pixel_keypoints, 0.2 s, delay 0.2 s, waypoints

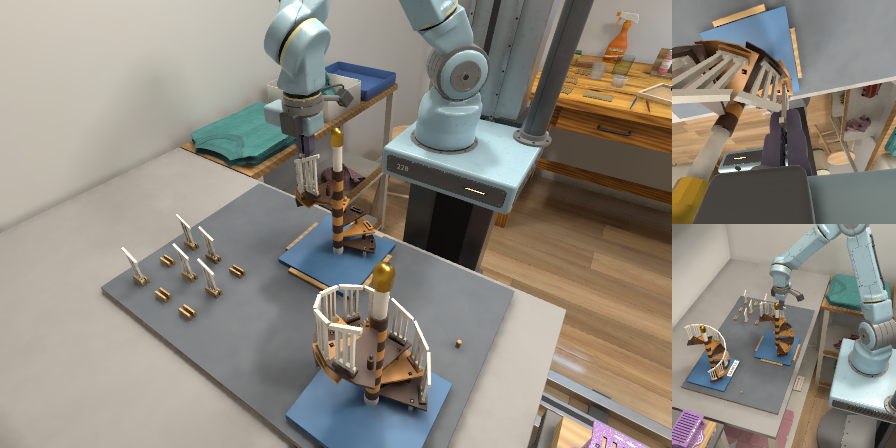R -52 -122 688, 3 77 64, -81 -36 47, 3. Base. Camera 566, -1 -77 -64

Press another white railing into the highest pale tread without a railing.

R466307505475405507467401503
